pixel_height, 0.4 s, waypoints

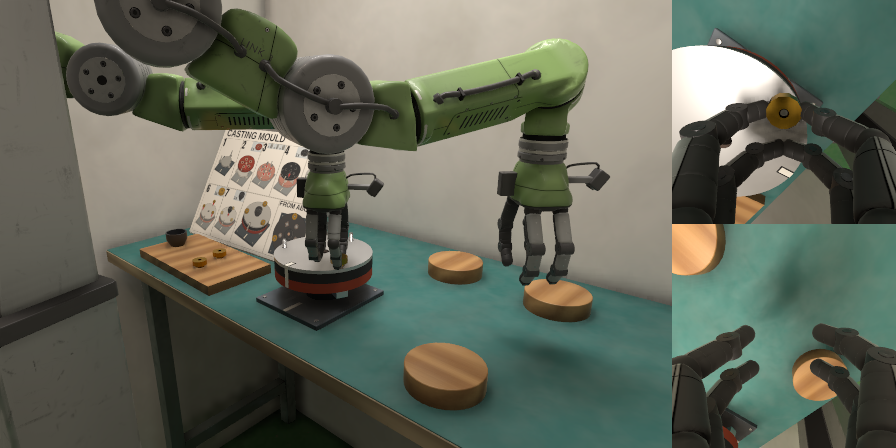R 268 266 629, 0 100 0, 3 0 -100, 49, tips 18 -33 147, 18 33 146, -18 33 147, -18 -32 147. L -18 298 755, 0 100 0, -18 0 -98, 22, tips 18 18 145, 18 -19 146, -18 -5 140, -18 5 140. Base. Camera 406, -1 30 95, 100 2 0

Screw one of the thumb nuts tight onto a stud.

R528264140500500500501i500500500m500500500r500500500 L333253108500611499485t500474487i500538479m500522488r500478488 B500500500
